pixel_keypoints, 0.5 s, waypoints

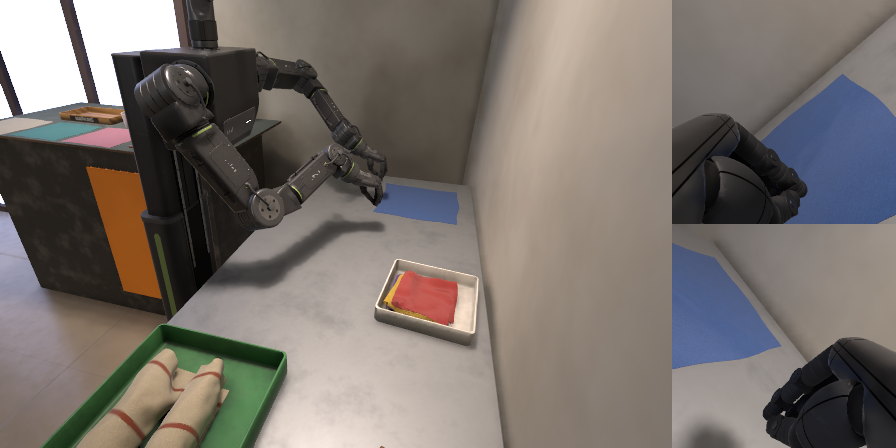R 117 -72 1175, 22 84 49, 96 -26 2, 0, tips 13 40 102, 19 46 106, 4 40 105, -11 42 102, -23 44 91. L 157 -168 1353, 21 88 43, -96 11 25, 0, tips 13 -40 100, 20 -45 106, 4 -38 104, -10 -42 102, -23 -44 92. Base. Camera 1383, 3 -88 -48

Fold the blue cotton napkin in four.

R529412500t500501500i500498499m500501500r500500500l500500500 L537382500537430501546429499t498502501i499502500m500498501r500500500 B509595476
